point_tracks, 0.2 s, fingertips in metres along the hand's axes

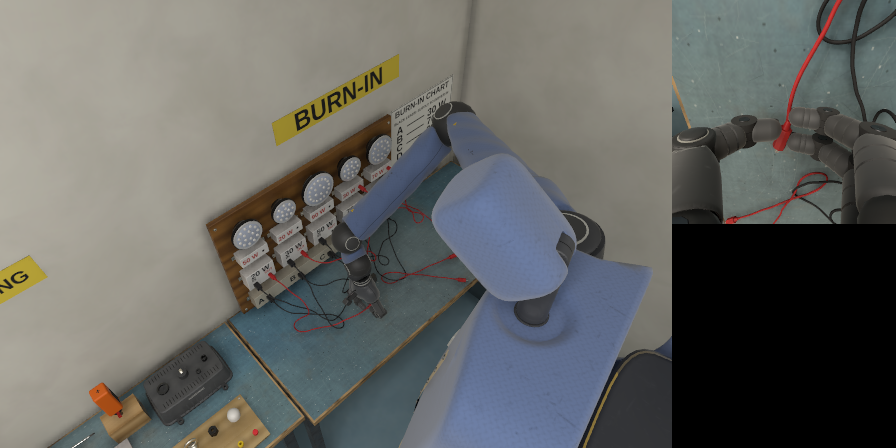R 113 280 1617, 19 62 76, -64 -51 58, 6, tips 0 -14 157, 15 14 158, -15 14 159. Base. Camera 1424, -8 -68 -73
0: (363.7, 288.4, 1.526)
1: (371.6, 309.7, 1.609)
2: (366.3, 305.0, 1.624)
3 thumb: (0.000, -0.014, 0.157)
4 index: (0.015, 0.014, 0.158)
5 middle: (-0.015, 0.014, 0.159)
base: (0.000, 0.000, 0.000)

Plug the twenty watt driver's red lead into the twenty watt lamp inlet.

0: (363.8, 278.3, 1.494)
1: (371.3, 298.9, 1.582)
2: (366.4, 295.9, 1.592)
3 thumb: (0.000, -0.007, 0.153)
4 index: (0.015, 0.007, 0.156)
5 middle: (-0.015, 0.006, 0.156)
